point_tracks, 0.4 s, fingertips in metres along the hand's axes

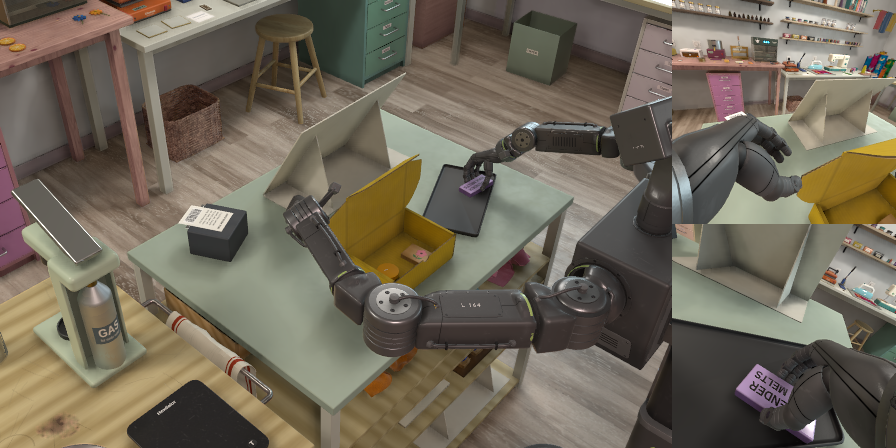R 382 -115 2077, -23 88 42, -70 -45 55, 38, tips 14 10 105, 18 61 105, 3 60 105, -11 60 102, -23 59 92. L -37 -21 1620, 48 24 85, 73 42 -53, 26, tips 12 -20 104, 18 -59 105, 3 -58 105, -11 -59 102, -23 -61 92. Base. Camera 2027, 1 -78 -62
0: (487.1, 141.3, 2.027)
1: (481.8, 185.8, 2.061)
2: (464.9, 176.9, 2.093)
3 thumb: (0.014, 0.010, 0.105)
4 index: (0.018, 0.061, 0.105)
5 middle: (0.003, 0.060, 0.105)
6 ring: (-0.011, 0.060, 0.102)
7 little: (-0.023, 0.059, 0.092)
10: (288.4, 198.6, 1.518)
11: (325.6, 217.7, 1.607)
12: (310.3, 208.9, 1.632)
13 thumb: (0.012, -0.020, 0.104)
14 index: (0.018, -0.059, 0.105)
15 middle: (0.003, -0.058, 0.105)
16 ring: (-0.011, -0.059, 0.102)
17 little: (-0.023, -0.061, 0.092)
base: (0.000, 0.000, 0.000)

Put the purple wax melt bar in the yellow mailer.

0: (487.7, 137.2, 2.019)
1: (480.2, 180.8, 2.058)
2: (467.6, 174.2, 2.081)
3 thumb: (0.013, 0.027, 0.103)
4 index: (0.018, 0.053, 0.103)
5 middle: (0.004, 0.055, 0.104)
6 ring: (-0.010, 0.059, 0.102)
7 little: (-0.023, 0.058, 0.092)
10: (288.4, 198.6, 1.518)
11: (325.6, 217.7, 1.607)
12: (310.4, 208.8, 1.632)
13 thumb: (0.012, -0.020, 0.105)
17 little: (-0.023, -0.062, 0.092)
